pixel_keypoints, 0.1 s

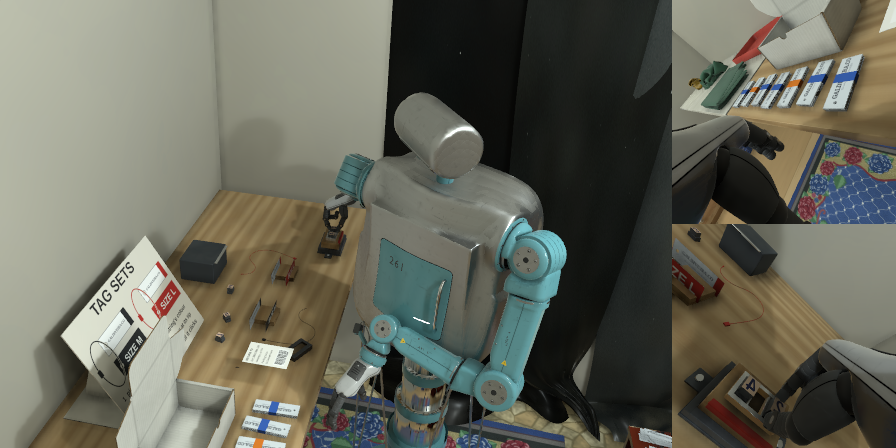R -5 10 2278, -5 86 51, -98 -15 15, 3, tips 15 35 124, 16 63 125, 6 44 67. L 28 442 1620, -4 85 52, 67 -36 65, 96, tips 15 12 123, 21 -106 124, 4 -106 125. Base. Camera 1254, 4 -85 -52

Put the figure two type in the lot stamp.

R499456500500504501495503500t500501500i500498500m500500500 L513718500 B500500500
